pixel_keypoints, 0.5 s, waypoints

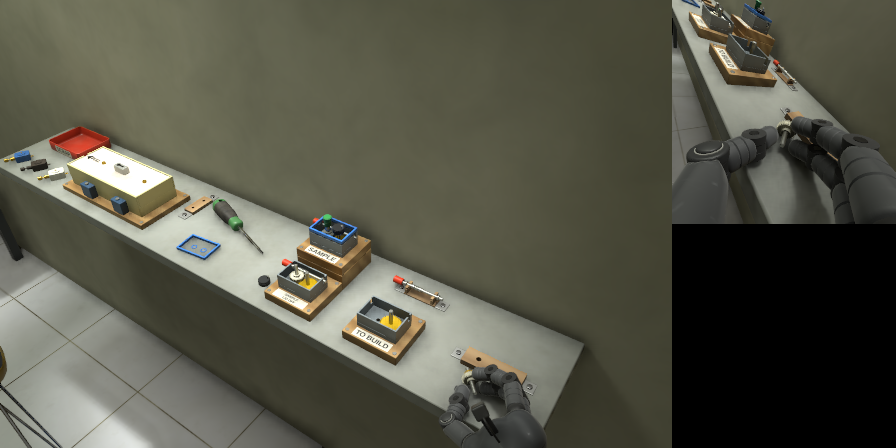R 214 257 871, -6 -29 96, 87 -48 -9, 13, tips 0 -18 176, 15 17 178, -15 17 178. Base. Camera 758, -4 -80 -60

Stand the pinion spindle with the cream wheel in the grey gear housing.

R663821502629751501643740502t500504500i500496500m500495500 B500500500
